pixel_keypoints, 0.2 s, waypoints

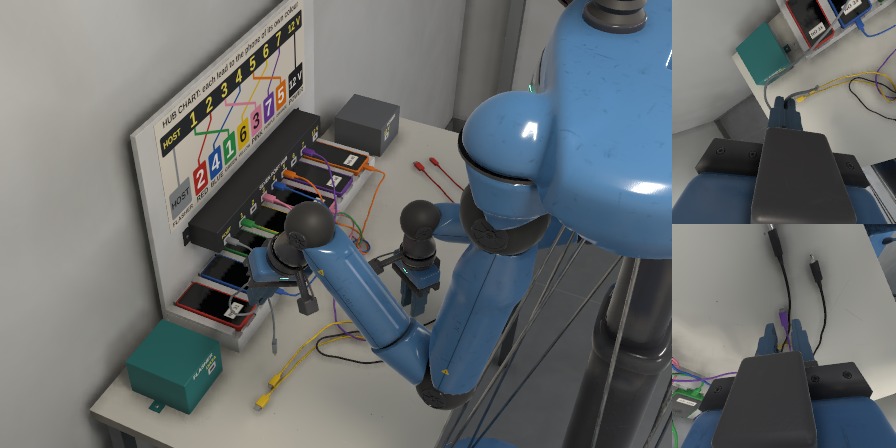R 153 161 1729, 0 75 66, 50 58 -65, 23. L -133 119 1453, -42 52 75, 87 1 49, 3. Base. Camera 2106, 1 -75 -66

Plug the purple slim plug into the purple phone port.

R573577513564631511574649513 L446553500428604501412605499 B501500501
